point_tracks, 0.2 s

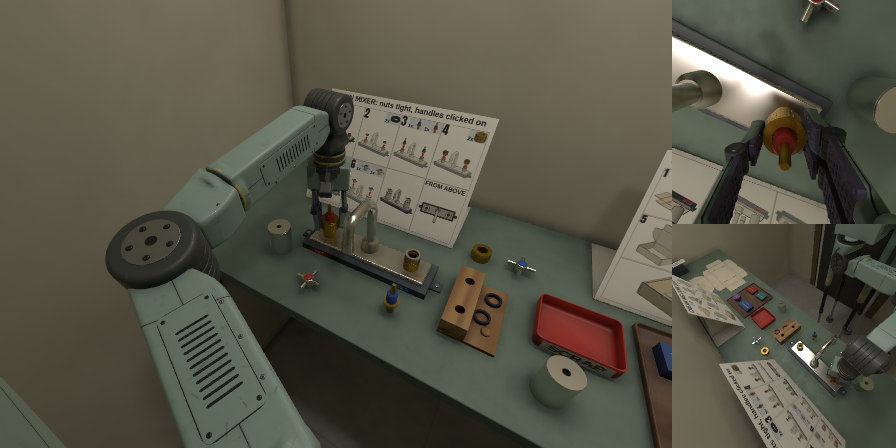R -14 -11 715, 0 77 64, -100 -6 6, 39. Base. Head 31 40. Camera 523, 0 -77 -64
0: (328.4, 171.8, 0.639)
1: (341.9, 218.8, 0.713)
2: (316.0, 217.4, 0.717)
base: (0.000, 0.000, 0.000)
head: (0.544, 0.691)

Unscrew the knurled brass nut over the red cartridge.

0: (328.4, 171.4, 0.638)
1: (338.8, 217.1, 0.717)
2: (319.0, 218.4, 0.713)
